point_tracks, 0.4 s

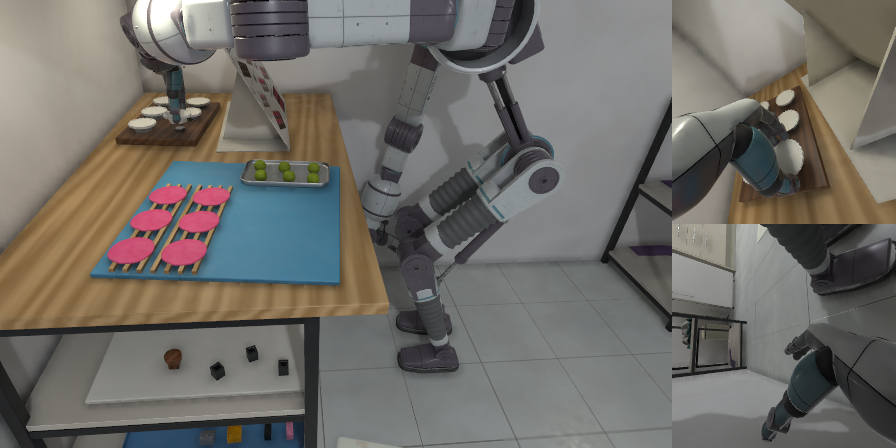R 366 69 1908, 83 -28 49, 42 89 -20, 119, tips 21 -14 152, 30 130 154, 6 130 155. L -422 -301 1186, -3 84 54, 24 53 -81, 64, tips 22 -15 153, 33 -99 155, 9 -100 155. Base. Camera 1306, 3 -84 -54
0: (399.5, 248.0, 1.850)
1: (413.5, 224.8, 1.922)
2: (428.4, 253.9, 1.894)
3: (0.021, -0.014, 0.152)
4: (0.030, 0.130, 0.154)
5: (0.006, 0.130, 0.155)
10: (167.9, 62.3, 1.121)
11: (174.9, 114.5, 1.151)
12: (176.4, 104.3, 1.220)
13: (0.022, -0.015, 0.153)
14: (0.033, -0.099, 0.155)
15: (0.009, -0.100, 0.155)
base: (0.000, 0.000, 0.000)

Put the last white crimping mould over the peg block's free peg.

0: (399.6, 247.9, 1.850)
1: (413.5, 224.7, 1.922)
2: (428.4, 253.9, 1.894)
10: (168.6, 67.0, 1.139)
11: (175.2, 117.4, 1.175)
12: (176.3, 108.8, 1.232)
13: (0.023, -0.030, 0.152)
14: (0.033, -0.092, 0.155)
15: (0.009, -0.092, 0.153)
